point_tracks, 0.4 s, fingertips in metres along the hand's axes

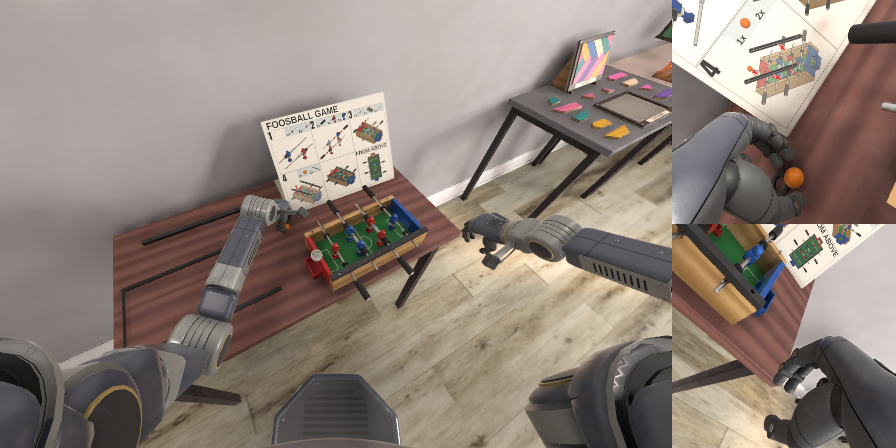R 391 54 700, 25 49 84, -44 -71 55, 31, tips 15 24 124, 24 70 126, 7 70 125, -10 40 66, -22 39 59. L -170 2 844, 0 60 80, -2 80 -60, 34, tips 15 -23 124, 24 -71 125, 6 -71 125, -10 -41 66, -21 -39 59. Base. Head 0 53. Camera 700, 0 -60 -80
0: (486.6, 221.2, 0.600)
1: (482.4, 249.6, 0.686)
2: (468.8, 235.7, 0.714)
3 thumb: (0.015, 0.024, 0.124)
4 index: (0.024, 0.070, 0.126)
5 middle: (0.007, 0.070, 0.125)
6 ring: (-0.010, 0.040, 0.066)
7 little: (-0.022, 0.039, 0.059)
10: (277.9, 199.4, 0.748)
11: (283.1, 230.1, 0.827)
12: (285.5, 217.4, 0.860)
13 thumb: (0.015, -0.023, 0.124)
14 index: (0.024, -0.071, 0.125)
15 middle: (0.006, -0.071, 0.125)
16 ring: (-0.010, -0.041, 0.066)
17 little: (-0.021, -0.039, 0.059)
base: (0.000, 0.000, 0.000)
head: (-0.002, 0.921)

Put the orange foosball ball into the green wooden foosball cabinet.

0: (486.6, 221.2, 0.600)
1: (482.4, 249.5, 0.686)
2: (468.8, 235.8, 0.714)
7 little: (-0.021, 0.039, 0.059)
10: (278.7, 201.6, 0.755)
11: (283.8, 231.8, 0.835)
12: (286.1, 219.1, 0.867)
16 ring: (-0.010, -0.041, 0.065)
